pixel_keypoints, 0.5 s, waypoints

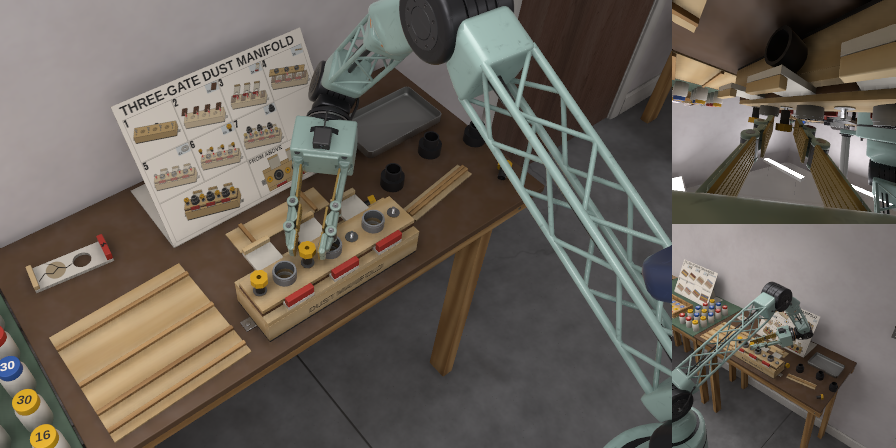R -49 33 1264, -14 91 -40, 99 11 -8, 41. Camera 1117, 1 -64 -77

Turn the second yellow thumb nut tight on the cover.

R481430476455523495488530497
